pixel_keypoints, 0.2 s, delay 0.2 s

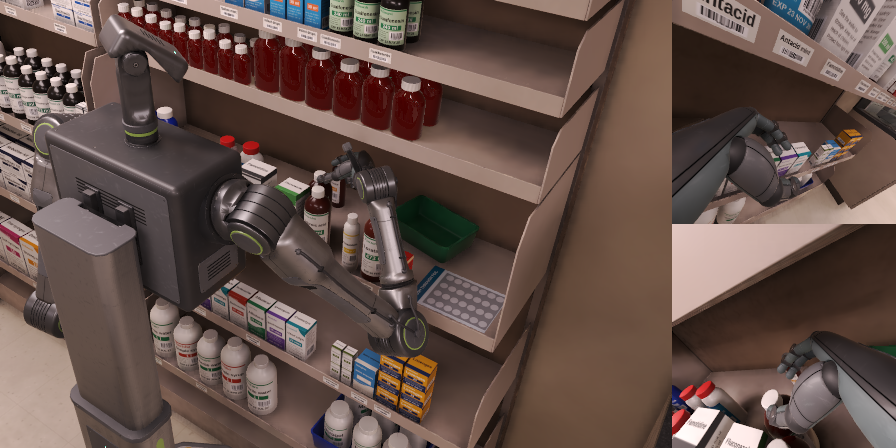R -12 -131 1696, -72 12 69, 56 -49 67, 51, tips 18 20 148, 28 89 149, 8 88 149, -12 48 77, -25 47 70. L -315 151 1871, 59 79 -15, -69 40 -60, 44, tips 18 -25 148, 28 -86 149, 7 -87 149, -12 -48 79, -26 -47 71. Camera 2189, 4 -81 -59

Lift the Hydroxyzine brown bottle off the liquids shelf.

R550404469505417477521397471t501503500i500500500m500500500r500500501l500500501 L362528500376588498396571501t500500500i500500500m500501500r500500501l500500500
